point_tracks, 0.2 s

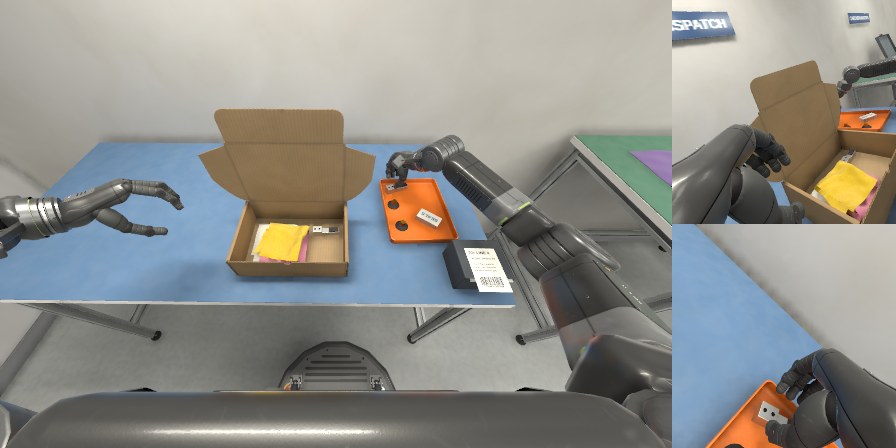R 191 -147 746, -10 53 84, -28 -82 49, 32, tips 15 24 125, 21 70 126, 4 70 125, -13 71 122, -28 73 109. L -341 -14 454, 56 35 75, -47 88 -5, 44, tips 15 -17 124, 21 -76 125, 4 -76 125, -13 -76 122, -28 -78 110. Base. Head 0 52. Camera 1379, 0 -59 -81
0: (405.5, 149.8, 0.645)
1: (395.6, 184.6, 0.733)
2: (389.2, 173.3, 0.758)
3: (0.015, 0.024, 0.125)
4: (0.021, 0.070, 0.126)
5: (0.004, 0.070, 0.125)
6: (-0.013, 0.071, 0.122)
7: (-0.028, 0.073, 0.109)
10: (83.7, 188.8, 0.364)
11: (158.8, 230.0, 0.452)
12: (174.8, 202.3, 0.456)
13: (0.015, -0.017, 0.124)
14: (0.021, -0.076, 0.125)
15: (0.004, -0.076, 0.125)
16: (-0.013, -0.076, 0.122)
17: (-0.028, -0.078, 0.110)
base: (0.000, 0.000, 0.000)
head: (-0.001, 0.901)

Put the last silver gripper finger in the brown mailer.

0: (405.3, 150.2, 0.647)
1: (395.5, 185.0, 0.735)
2: (389.1, 173.6, 0.760)
3: (0.015, 0.023, 0.125)
5: (0.004, 0.071, 0.125)
10: (83.8, 188.8, 0.364)
11: (158.8, 230.0, 0.452)
12: (174.9, 202.4, 0.456)
16: (-0.012, -0.077, 0.121)
